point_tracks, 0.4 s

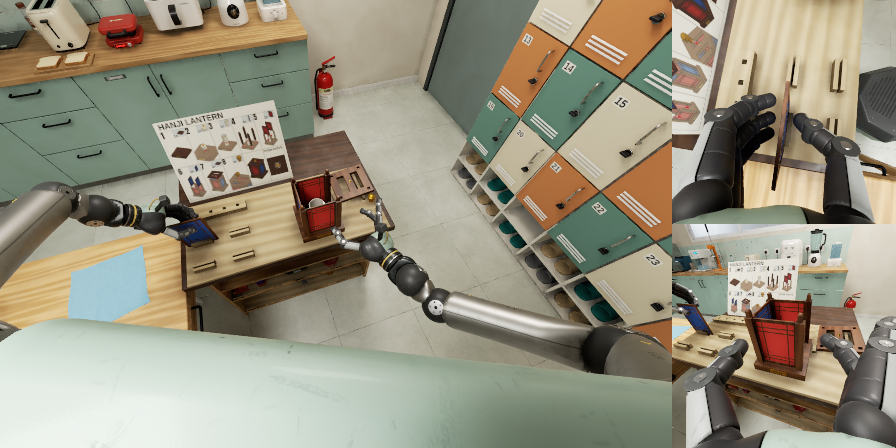R 42 -6 748, -60 -60 53, 80 -52 31, 85, tips 0 -52 145, 23 100 131, 0 50 147, -23 100 131. L -461 1 831, 51 14 85, 38 85 -37, 20, tips 0 20 145, 23 -18 146, 0 -17 147, -23 -18 147. Base. Head 6 58. Camera 850, 0 -52 -85
0: (378.6, 248.2, 0.684)
1: (335.0, 230.4, 0.732)
2: (363.8, 211.5, 0.764)
3: (0.000, -0.052, 0.145)
4: (0.023, 0.100, 0.131)
5: (0.000, 0.050, 0.147)
6: (-0.023, 0.100, 0.131)
10: (146.6, 217.2, 0.729)
11: (190.1, 228.7, 0.823)
12: (187.9, 218.0, 0.838)
13: (0.000, 0.020, 0.145)
14: (0.023, -0.018, 0.146)
15: (0.000, -0.017, 0.147)
16: (-0.023, -0.018, 0.147)
base: (0.000, 0.000, 0.000)
head: (0.097, 1.016)

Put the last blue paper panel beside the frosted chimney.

0: (378.6, 248.1, 0.684)
1: (335.0, 230.4, 0.732)
2: (363.8, 211.4, 0.765)
3: (0.000, -0.053, 0.145)
4: (0.023, 0.103, 0.129)
6: (-0.023, 0.103, 0.129)
10: (146.6, 217.2, 0.729)
11: (189.7, 226.7, 0.826)
12: (188.3, 219.8, 0.835)
13: (0.000, 0.012, 0.145)
14: (0.023, -0.012, 0.146)
15: (0.000, -0.010, 0.147)
16: (-0.023, -0.011, 0.147)
